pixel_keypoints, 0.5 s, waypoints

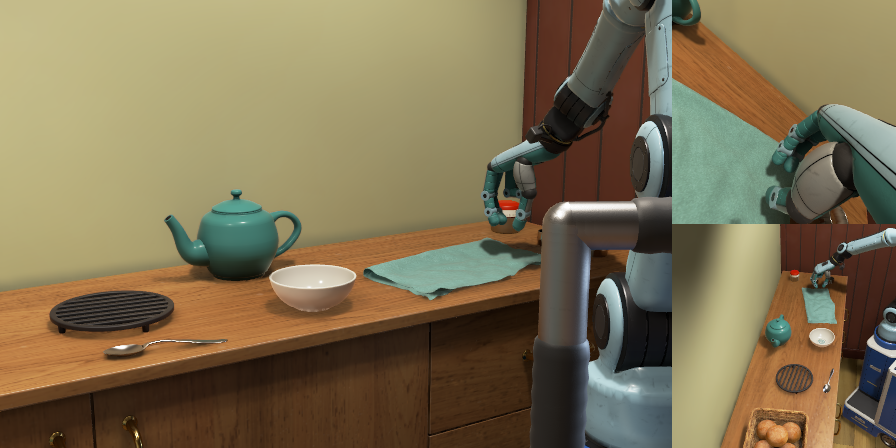R 312 -10 1678, -3 97 26, -64 -21 74, 26, tips 18 34 148, 28 77 149, 7 78 149, -12 48 79, -26 47 71. Camera 433, -1 -98 -22

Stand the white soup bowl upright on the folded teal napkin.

R582400420593511408576505417t500500500i500500500m500500500r500500500l500500500
